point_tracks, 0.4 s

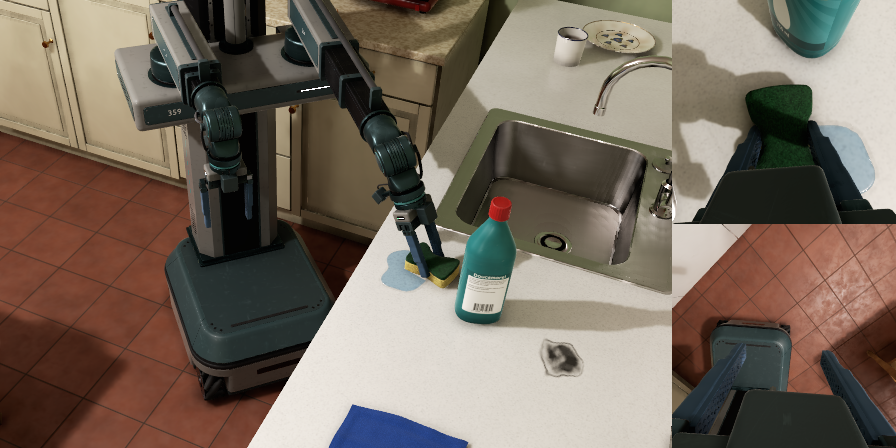R -233 -15 1668, -4 76 64, -93 20 -30, 79. L 191 80 1538, 33 87 36, -62 49 -61, 45. Camera 1971, 4 -77 -64
0: (224.5, 171.4, 1.590)
1: (249.4, 211.6, 1.683)
2: (204.8, 220.8, 1.653)
10: (413.0, 210.2, 1.495)
11: (422.0, 271.6, 1.518)
12: (439.8, 254.5, 1.558)

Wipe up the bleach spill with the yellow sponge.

10: (408.3, 214.6, 1.485)
11: (417.2, 276.3, 1.508)
12: (434.8, 259.5, 1.547)
